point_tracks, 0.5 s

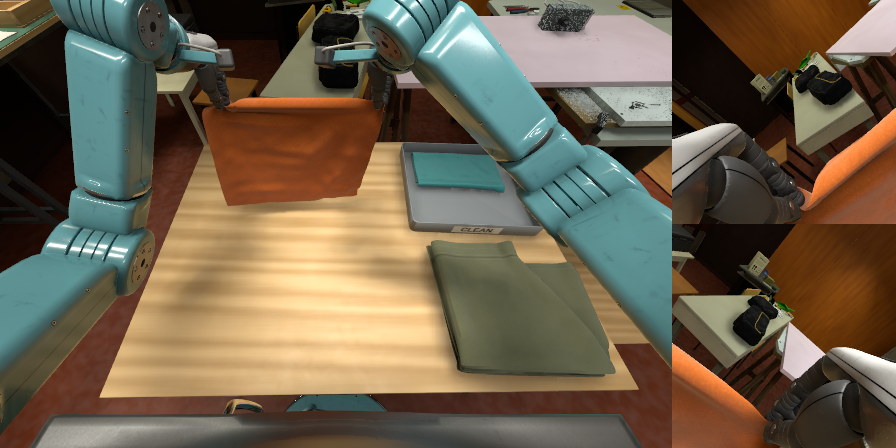R 75 -222 471, 3 39 92, 14 -91 38, 0, tips 16 40 125, 21 52 126, 5 48 125. L -204 -221 472, -2 40 92, 7 92 -39, 0, tips 12 -41 124, 21 -47 124, 3 -50 125. Base. Head 0 55. Camera 1302, 0 -57 -82
0: (387.8, 25.0, 0.361)
1: (377.1, 102.0, 0.467)
2: (378.0, 93.7, 0.475)
3: (0.016, 0.040, 0.125)
4: (0.021, 0.052, 0.126)
5: (0.005, 0.048, 0.125)
10: (186.6, 25.7, 0.362)
11: (219.7, 102.7, 0.468)
12: (220.8, 94.5, 0.476)
13: (0.012, -0.041, 0.124)
14: (0.021, -0.047, 0.124)
15: (0.003, -0.050, 0.125)
base: (0.000, 0.000, 0.000)
head: (0.000, 0.961)

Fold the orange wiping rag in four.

0: (387.8, 25.1, 0.361)
1: (377.1, 102.1, 0.467)
2: (378.1, 93.8, 0.475)
3: (0.019, 0.075, 0.107)
4: (0.019, 0.029, 0.114)
5: (0.005, 0.037, 0.119)
10: (186.3, 25.9, 0.361)
11: (219.5, 102.9, 0.468)
12: (220.6, 94.4, 0.476)
13: (0.019, -0.076, 0.106)
14: (0.019, -0.027, 0.114)
15: (0.005, -0.039, 0.118)
head: (-0.002, 0.960)
